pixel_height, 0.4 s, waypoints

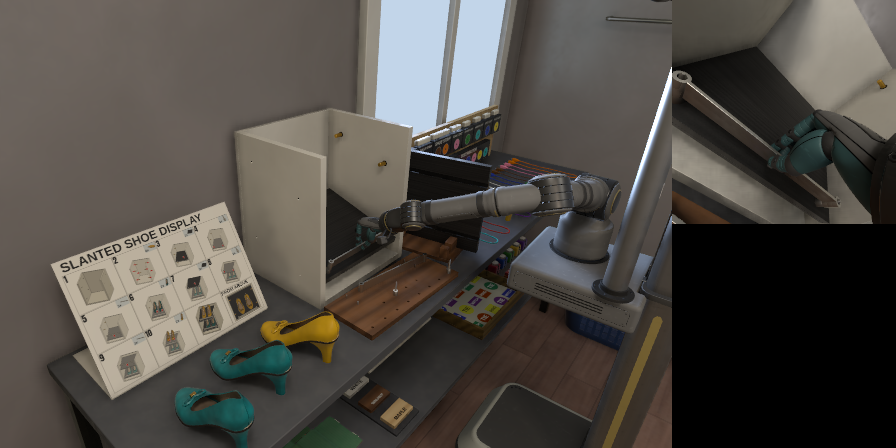R 82 656 1175, -23 95 22, -63 -32 71, 5, tips 13 28 105, 20 44 106, 5 47 106. Base. Camera 773, 1 45 89, 100 -2 0

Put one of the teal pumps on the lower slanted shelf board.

R360242117501499501516t501494499i500512499m500509499 B500500500
